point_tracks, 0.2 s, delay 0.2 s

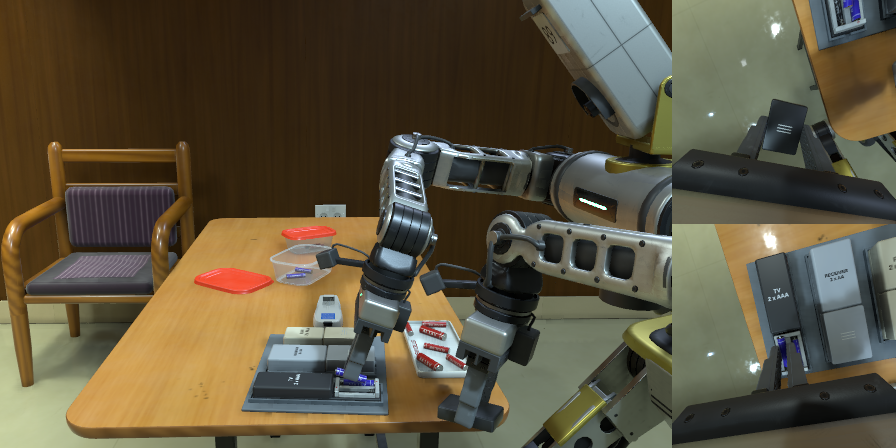R 23 199 832, -32 92 24, 5 -23 97, 9. L 162 215 710, -20 95 24, 51 -11 85, 45. Base. Camera 438, 0 -97 -23
0: (380.9, 289.4, 0.804)
1: (351.5, 371.8, 0.818)
2: (352.1, 362.0, 0.846)
10: (499.7, 312.5, 0.681)
11: (480.6, 395.4, 0.738)
12: (463.2, 415.7, 0.683)
base: (0.000, 0.000, 0.000)

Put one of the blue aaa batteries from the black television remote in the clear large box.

0: (369.0, 260.8, 0.855)
1: (346.4, 339.8, 0.871)
2: (344.7, 331.7, 0.896)
10: (499.8, 312.5, 0.681)
11: (479.4, 396.9, 0.734)
12: (464.7, 414.1, 0.687)
